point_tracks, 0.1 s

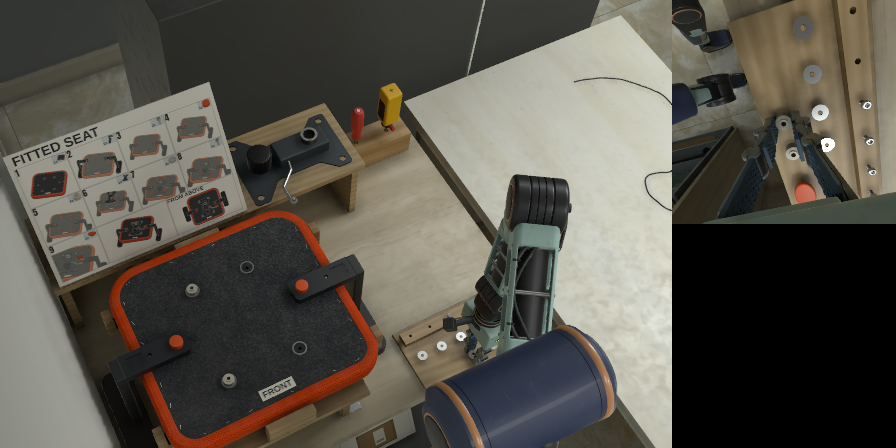R 304 279 2005, -3 54 84, -46 -75 46, 21. Base. Camera 1865, 3 -54 -84
0: (483.0, 326.5, 1.904)
1: (478.9, 358.4, 1.996)
2: (468.9, 343.1, 2.015)
base: (0.000, 0.000, 0.000)

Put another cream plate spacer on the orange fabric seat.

0: (483.9, 323.6, 1.892)
1: (478.7, 354.2, 1.986)
2: (470.8, 342.1, 2.001)
